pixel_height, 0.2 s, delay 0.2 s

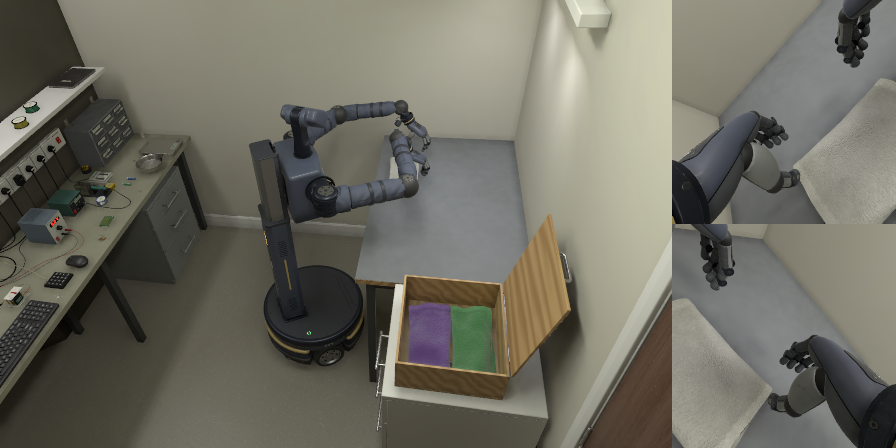R 285 1406 1915, -6 100 -1, 99 6 10, 49, tips 15 15 124, 20 79 126, 4 79 125, -13 80 122, -28 81 109. L 316 1405 2116, -5 100 2, -92 -5 38, 49, tips 15 -15 124, 21 -79 125, 4 -79 125, -12 -80 122, -27 -82 109. Base. Camera 1517, -4 67 74, 100 7 0

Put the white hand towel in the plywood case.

R414180053500501503499t500500500i500500500m500500499r500500500l500500500 L415156054501501503501t500500500i500500500m500500500r500500500l500500500 B500500500
